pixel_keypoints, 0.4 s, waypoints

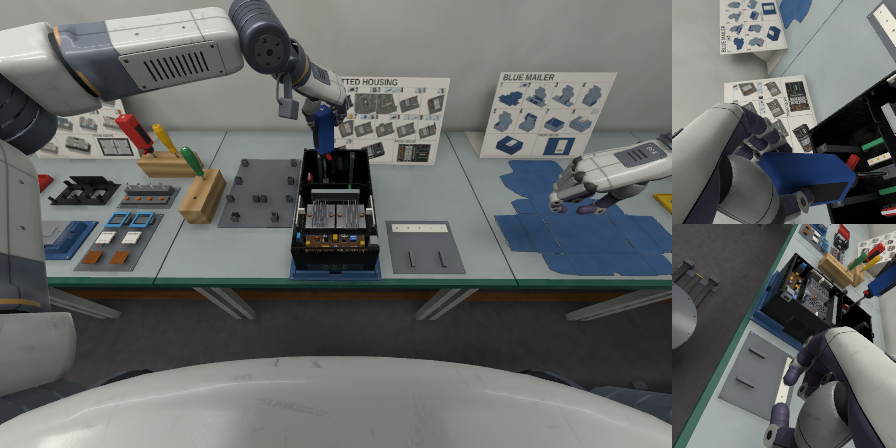R 431 -21 427, 0 58 82, -100 -7 5, 9, tips 17 30 107, 18 64 108, 6 44 74, -10 40 66, -21 39 60. L -27 -238 530, -12 19 98, -97 20 -16, 35, tips 22 -22 124, 20 -74 126, 4 -70 126, -12 -66 121, -27 -66 110. Base. Head 0 54. Camera 611, 0 -58 -81

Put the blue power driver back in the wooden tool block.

R795404503737482502718480503i500500500m500500500r500500500l500500500 L496285506480349503496343503t485467488i501527491m501510496r500503499l500500500 E500500
